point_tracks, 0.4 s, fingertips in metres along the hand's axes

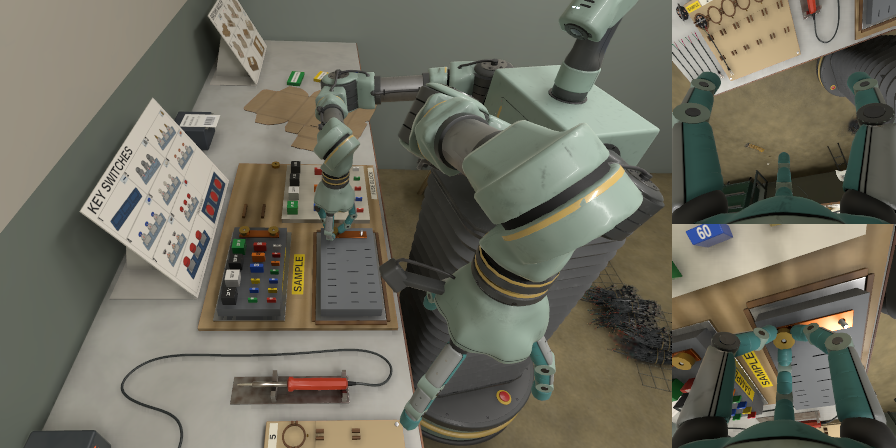R -7 13 976, -4 71 70, 72 50 -48, 19, tips 0 -18 146, 15 9 146, -15 10 146. L 133 150 428, -3 71 70, -21 -69 69, 142, tips 0 82 147, 71 -41 147, -71 -41 147. Base. Camera 754, 4 -72 -70
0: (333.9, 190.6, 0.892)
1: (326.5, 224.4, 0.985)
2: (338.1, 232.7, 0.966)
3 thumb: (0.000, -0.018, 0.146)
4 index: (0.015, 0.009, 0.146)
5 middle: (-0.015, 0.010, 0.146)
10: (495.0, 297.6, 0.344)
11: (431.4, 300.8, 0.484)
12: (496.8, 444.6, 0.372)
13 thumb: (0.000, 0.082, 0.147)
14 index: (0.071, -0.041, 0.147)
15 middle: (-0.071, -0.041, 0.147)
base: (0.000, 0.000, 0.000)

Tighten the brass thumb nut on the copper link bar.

0: (334.0, 190.2, 0.892)
1: (331.4, 224.7, 0.984)
2: (332.7, 231.8, 0.967)
3 thumb: (0.000, -0.006, 0.141)
4 index: (-0.001, 0.000, 0.137)
5 middle: (-0.001, -0.001, 0.137)
10: (494.8, 297.6, 0.344)
11: (431.3, 300.9, 0.484)
12: (496.8, 444.6, 0.372)
